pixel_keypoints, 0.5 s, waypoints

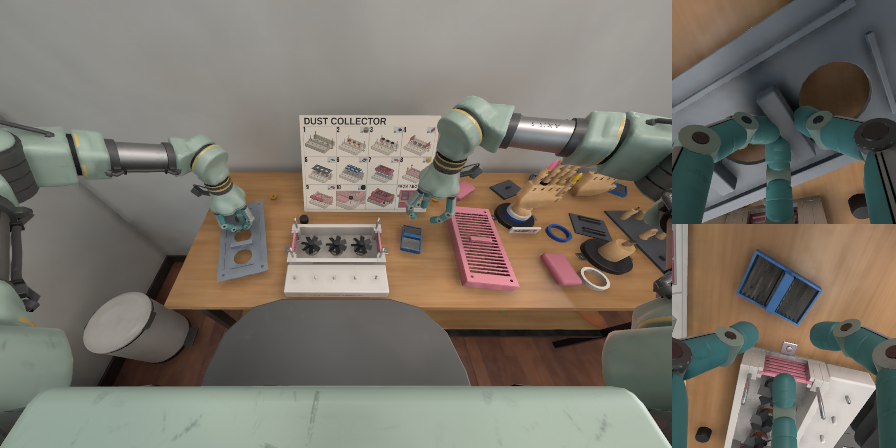R 232 -31 590, 0 61 79, -26 76 -59, 41, tips 0 -28 147, 25 15 147, -24 14 147. L -285 0 675, 0 61 79, -26 -77 59, 8, tips 0 16 146, 6 -8 143, -6 -8 144. Base. Head 0 52. Camera 591, 0 -61 -79

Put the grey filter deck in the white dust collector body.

R596454582582486571580514568t500500500i500500500m500500500 L403435400418480412416488418t500478487i483515486m517515486 B500501500
